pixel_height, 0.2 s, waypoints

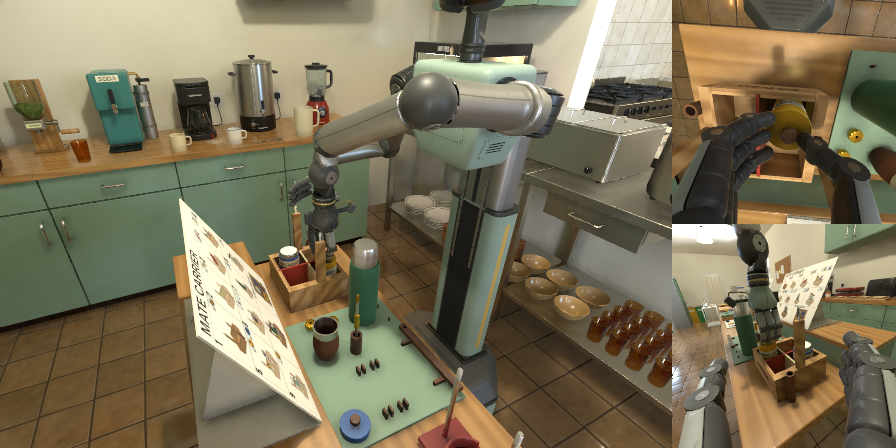R -74 494 1083, -8 3 -100, -100 1 8, 126, tips 0 -75 145, 23 74 147, 0 74 147, -23 74 147. L -33 550 848, -1 100 4, 42 4 -90, 28, tips 0 23 145, 23 -18 146, 0 -22 147, -23 -19 146. Base. Camera 682, 0 48 88, 100 0 0

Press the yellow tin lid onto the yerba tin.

L324250132500500500499t500501500i500497501m500501500r500497501 B500500500
